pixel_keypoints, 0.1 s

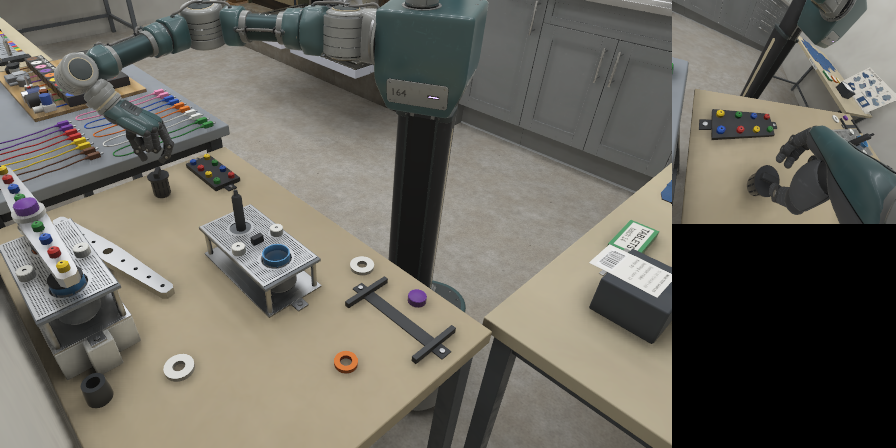R -415 -156 1128, 2 80 60, 100 -1 -1, 28, tips 15 25 124, 24 68 125, 6 68 125, -10 40 67, -21 39 60. Base. Camera 1458, -1 -80 -60

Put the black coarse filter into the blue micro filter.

R305330506308405504329402508t500500500i500500500m500500500r500500500l500500499
